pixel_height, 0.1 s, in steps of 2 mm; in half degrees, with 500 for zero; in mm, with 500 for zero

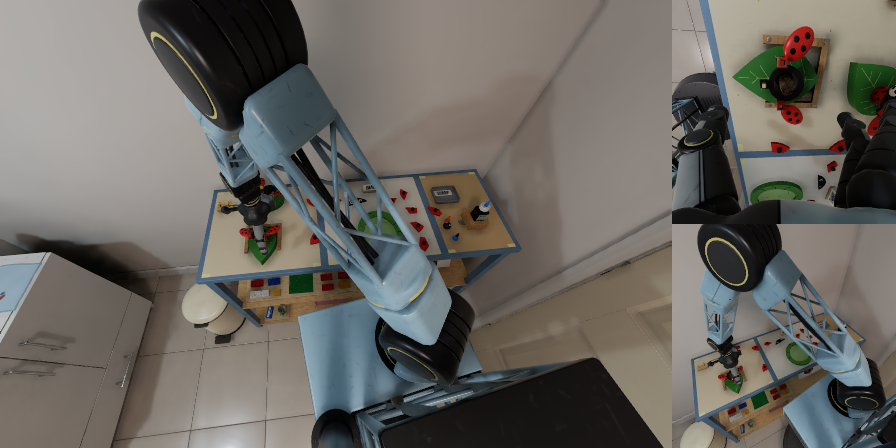R -260 784 504, -2 100 8, -10 -8 99, 152, tips 0 -89 177, 30 124 157, 0 87 179, -30 125 157. Camera 1773, 0 83 55, 100 0 0

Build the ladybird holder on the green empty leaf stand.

R264226495t500497499i500500500m500502499r500501500
